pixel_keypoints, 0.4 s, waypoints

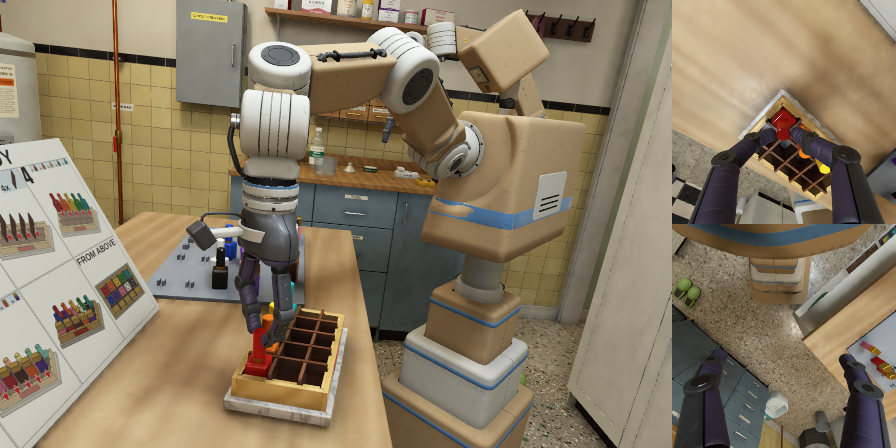R 180 -237 1202, -10 96 27, -68 13 -72, 126, tips 0 -74 146, 0 74 147. L -88 123 514, -11 96 27, -62 -28 74, 15, tips 0 16 145, 0 -16 146. Base. Camera 1223, 10 -96 -27

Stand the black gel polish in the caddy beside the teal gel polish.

R570303500578371500548370500 L424431562412565559426582556t500502500i500499500 B500500500
